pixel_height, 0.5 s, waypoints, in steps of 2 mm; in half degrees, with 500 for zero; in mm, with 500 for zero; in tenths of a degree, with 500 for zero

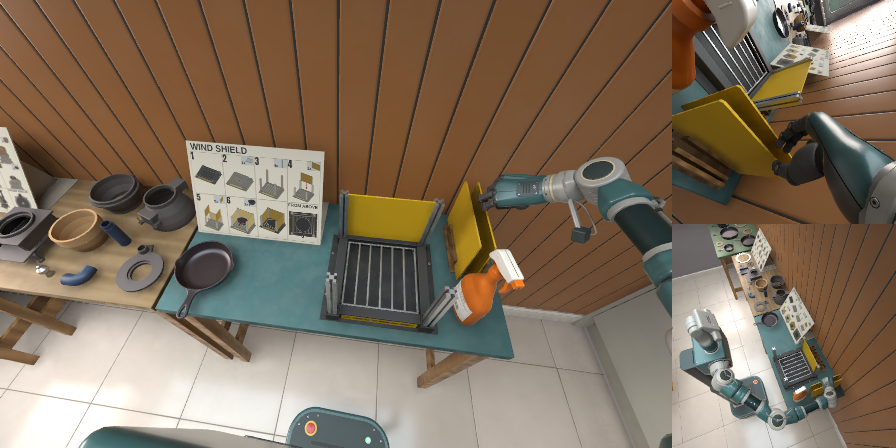R 409 539 472, 7 87 49, -99 0 14, 18, tips 15 31 125, 24 63 125, 7 63 125, -10 40 66, -21 39 60. Base. Camera 1560, 0 79 61, 100 0 0

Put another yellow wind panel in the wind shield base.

R484215488501500499501t500500500i500500500m500500500r500500499l500500500 B500500500
